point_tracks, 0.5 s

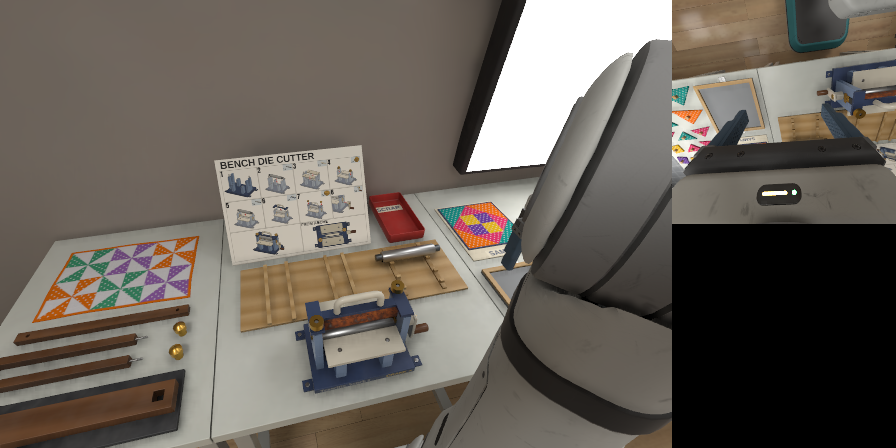R 345 56 552, 0 77 63, -98 11 -14, 107. Base. Camera 1500, 0 -77 -63
0: (572.1, 197.6, 0.476)
1: (572.7, 251.5, 0.561)
2: (505.2, 260.9, 0.544)
base: (0.000, 0.000, 0.000)

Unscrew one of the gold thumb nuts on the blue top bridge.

0: (524.2, 191.9, 0.488)
1: (518.9, 258.0, 0.549)
2: (480.0, 242.6, 0.579)
